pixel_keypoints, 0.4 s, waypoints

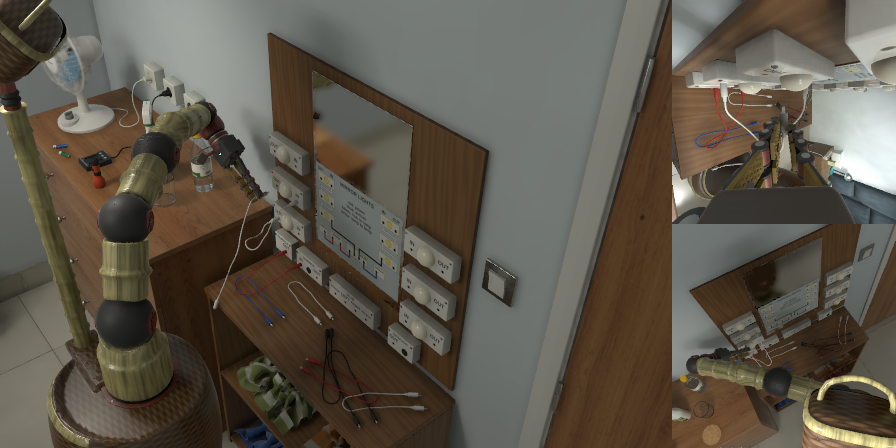R -232 -90 2091, 57 82 -4, 40 -32 -86, 10. Base. Camera 1513, 0 -80 -60

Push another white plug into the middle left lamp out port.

R402396519424447517426444522 B500500500
